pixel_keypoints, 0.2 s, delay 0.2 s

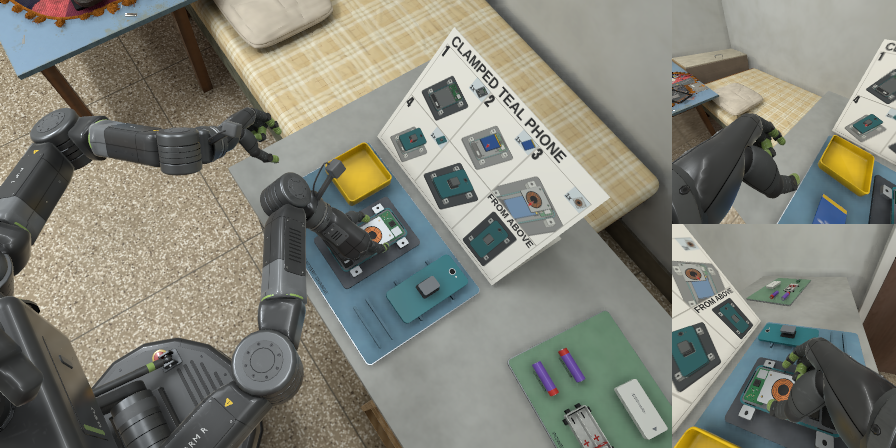R 79 18 1025, 53 -3 85, 54 79 -31, 36, tips 15 12 125, 15 81 126, 7 43 74, -10 40 66, -21 39 59. L -123 -162 1013, 64 31 71, -4 93 -37, 32, tips 15 -14 124, 15 -79 125, 6 -44 75, -10 -40 66, -21 -39 60. Base. Camera 1013, 1 -37 -93

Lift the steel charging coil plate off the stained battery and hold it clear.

R507518508531499507544528509t500501500m500500499r500501499l500500501 L392338500t500500500m500500499r500499499l500500500 B500500500
